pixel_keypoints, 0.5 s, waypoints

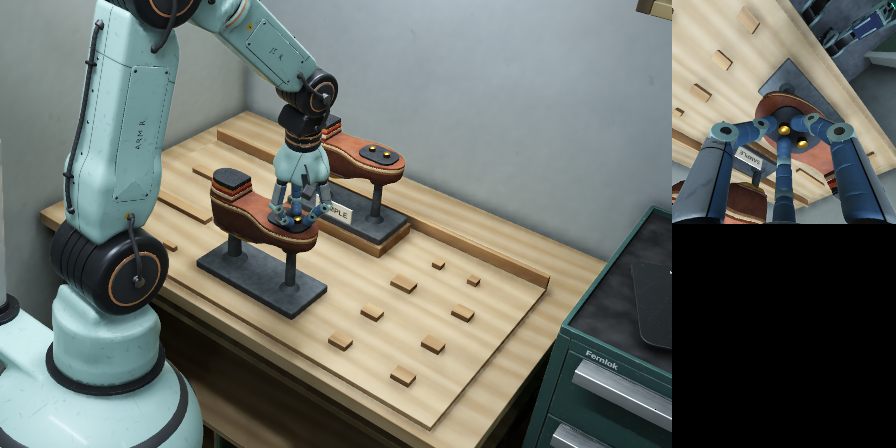R -66 -14 1356, -8 79 61, -93 -29 24, 21, tips 0 -18 146, 16 8 146, -16 9 147. Base. Camera 962, 7 -82 -57

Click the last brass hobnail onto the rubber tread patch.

R465392496474485495450474496t500500500i500500500m500500500 B500500500
